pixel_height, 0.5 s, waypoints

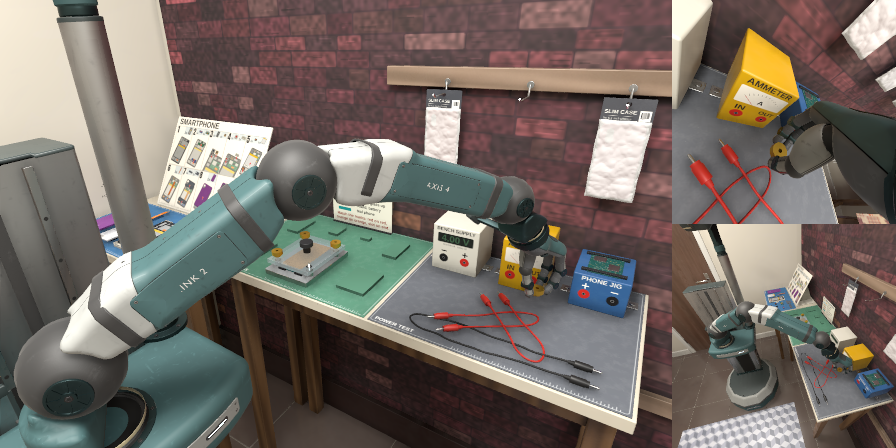R 361 477 705, 1 100 0, 92 -1 39, 18, tips 14 29 125, 25 62 126, 6 63 125. Base. Camera 533, -2 42 91, 100 4 0

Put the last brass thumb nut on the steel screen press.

R491262101513492473486t501511497i499494498m501495498 B500500500
